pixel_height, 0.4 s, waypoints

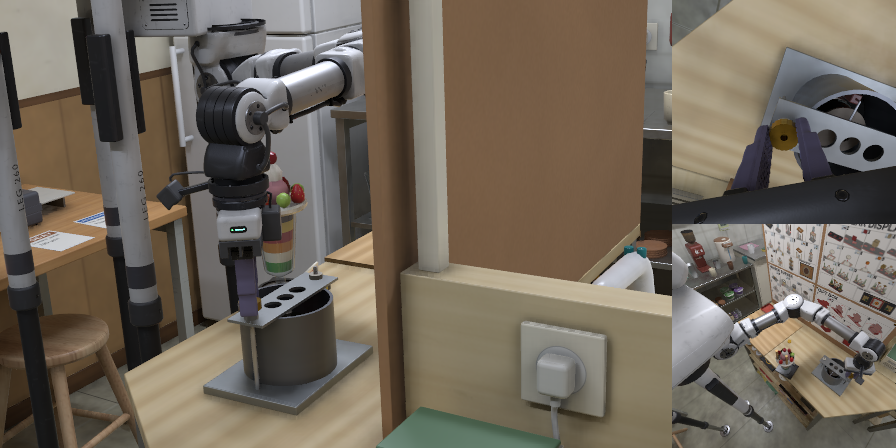R -129 422 1083, 0 100 0, -3 0 100, 24. Base. Camera 551, -2 29 96, 100 6 0

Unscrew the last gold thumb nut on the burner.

R249300128499440500515 B500500500
